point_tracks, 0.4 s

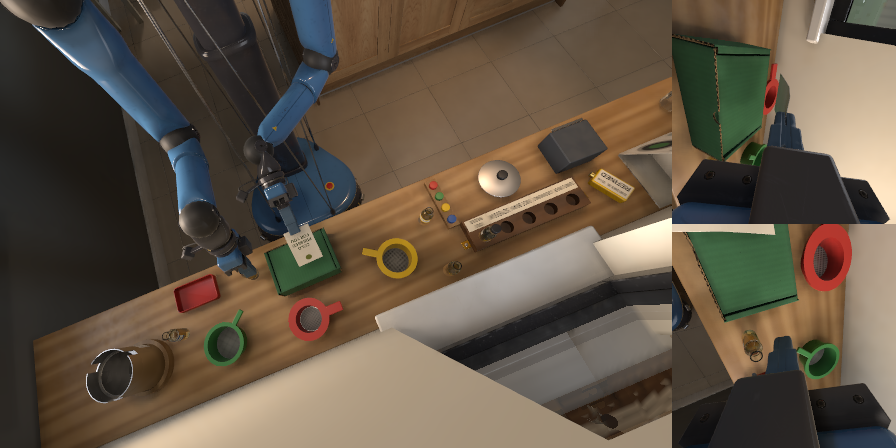R -224 122 800, 24 59 77, 31 71 -63, 0. L -110 14 814, 40 91 8, 5 7 -100, 0. Base. Camera 1741, -10 -28 -95
0: (224.8, 245.5, 0.707)
1: (248.1, 267.1, 0.806)
2: (249.2, 273.3, 0.794)
10: (274.4, 186.4, 0.804)
11: (292.9, 228.8, 0.804)
12: (293.6, 228.1, 0.824)
base: (0.000, 0.000, 0.000)

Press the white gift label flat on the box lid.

0: (238.8, 247.1, 0.706)
1: (260.1, 267.3, 0.808)
2: (261.5, 273.6, 0.795)
10: (272.6, 197.1, 0.808)
11: (291.0, 239.3, 0.808)
12: (291.7, 238.4, 0.828)
